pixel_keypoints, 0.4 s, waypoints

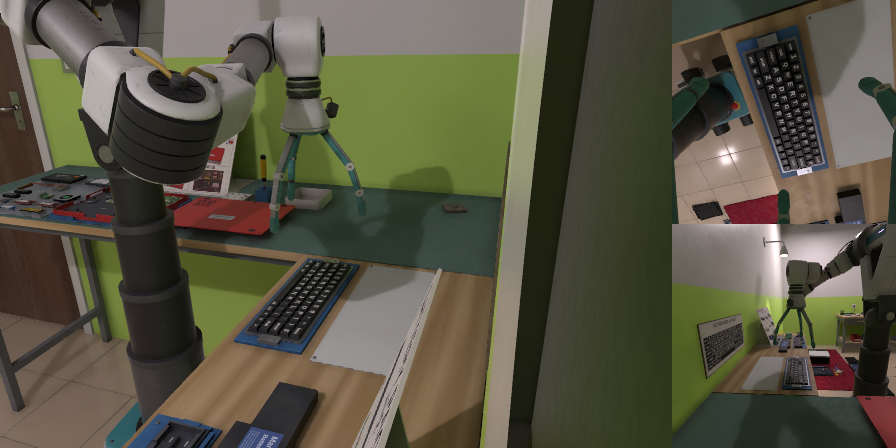R -49 -26 919, 3 93 36, 43 32 -85, 175, tips 0 -96 199, 83 48 199, -83 48 199. Base. Camera 474, -3 -93 -37

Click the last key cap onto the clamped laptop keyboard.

done
